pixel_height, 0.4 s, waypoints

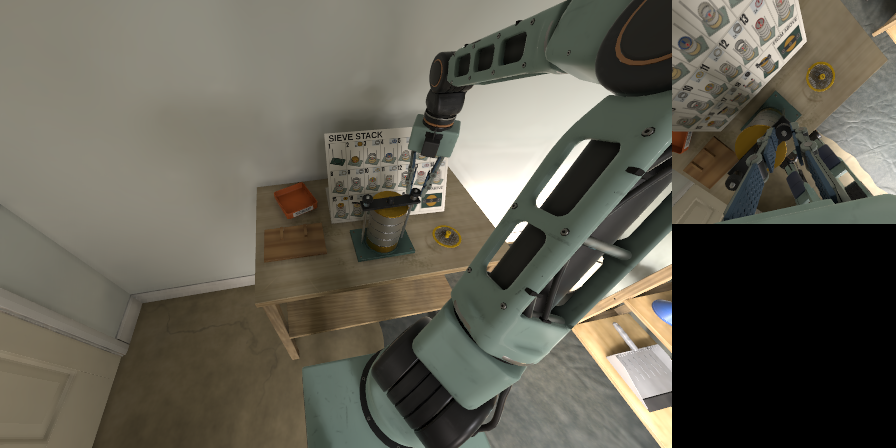R 218 458 515, 1 100 0, 93 -1 -36, 25. Base. Head -10 50. Camera 693, 0 77 64, 100 0 0

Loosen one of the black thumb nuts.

R416186234500498500518 B500500500
